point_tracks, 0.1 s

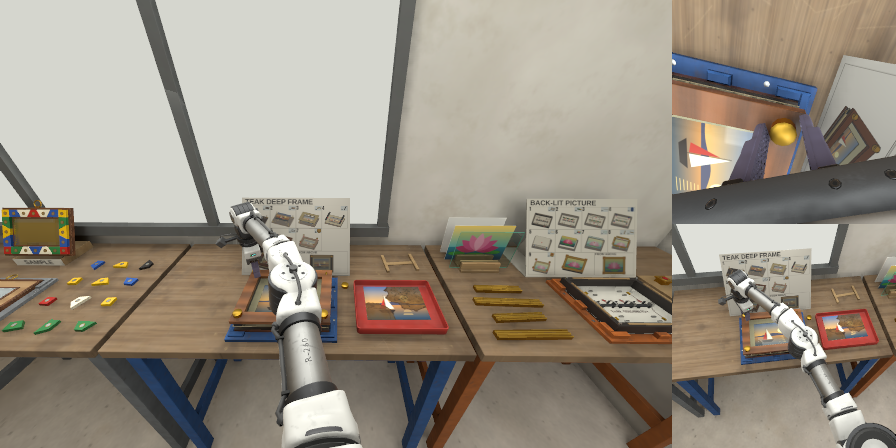R -282 164 830, 0 87 50, -43 -45 78, 35. Base. Camera 630, 0 -86 -51
0: (248.7, 241.2, 0.770)
1: (256.3, 274.2, 0.809)
2: (253.7, 264.8, 0.852)
base: (0.000, 0.000, 0.000)

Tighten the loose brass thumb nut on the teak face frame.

0: (248.5, 240.9, 0.770)
1: (258.3, 271.6, 0.818)
2: (251.8, 266.6, 0.841)
